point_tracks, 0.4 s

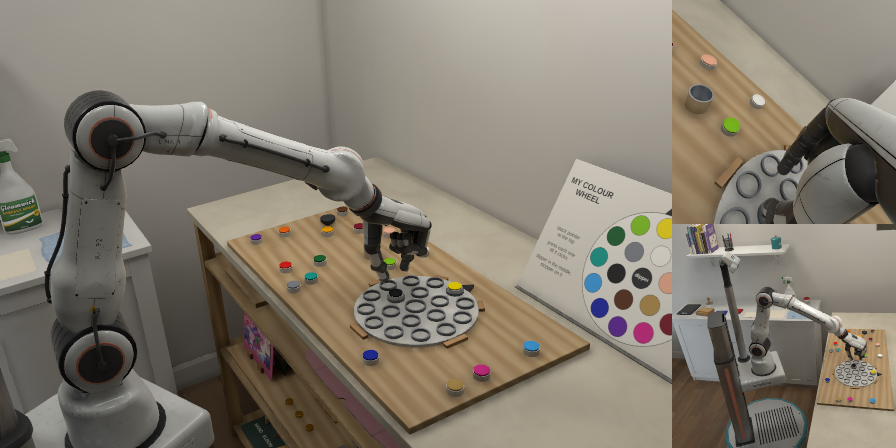R 120 90 1445, 8 89 44, 79 -33 52, 19, tips 21 39 176, 22 95 178, 10 64 91, -15 61 82, -32 59 75. Base. Camera 805, -7 -90 -44
0: (390.7, 214.3, 1.392)
1: (386.1, 270.2, 1.434)
2: (400.3, 263.3, 1.455)
3: (0.021, 0.039, 0.176)
4: (0.022, 0.095, 0.178)
5: (0.010, 0.064, 0.091)
6: (-0.015, 0.061, 0.082)
7: (-0.032, 0.059, 0.075)
base: (0.000, 0.000, 0.000)

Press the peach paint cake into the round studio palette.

0: (388.1, 193.2, 1.477)
1: (383.1, 247.0, 1.519)
2: (397.8, 240.3, 1.541)
3: (0.021, 0.036, 0.176)
4: (0.022, 0.096, 0.178)
5: (0.009, 0.064, 0.101)
6: (-0.014, 0.057, 0.092)
7: (-0.030, 0.056, 0.083)
